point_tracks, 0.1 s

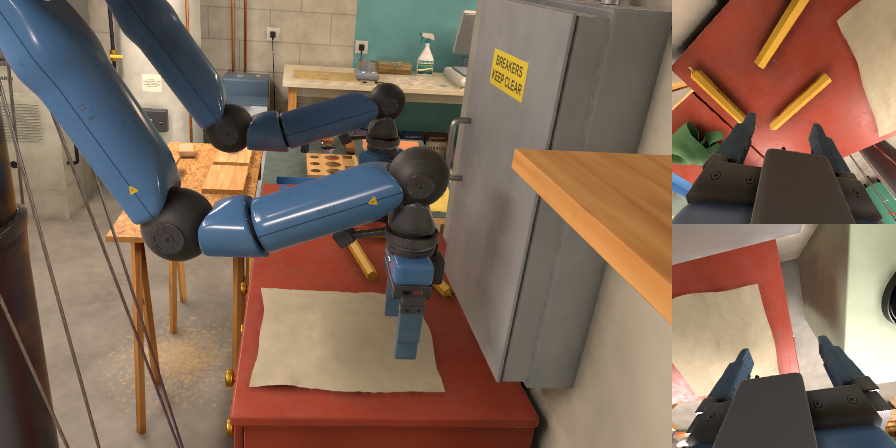R 89 145 847, -6 91 40, 5 40 -91, 94. L 88 -41 1310, -7 91 40, -67 25 -69, 77. Base. Camera 1530, 6 -91 -40
0: (408.5, 249.7, 0.799)
1: (393.4, 305.3, 0.899)
2: (405.2, 351.2, 0.795)
10: (380.9, 150.2, 1.262)
11: (361.1, 209.2, 1.276)
12: (389.4, 198.7, 1.343)
base: (0.000, 0.000, 0.000)

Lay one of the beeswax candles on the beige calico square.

0: (408.3, 249.4, 0.799)
1: (393.1, 305.1, 0.899)
2: (405.0, 350.9, 0.795)
10: (379.4, 153.4, 1.263)
11: (358.1, 210.9, 1.283)
12: (389.3, 202.7, 1.338)
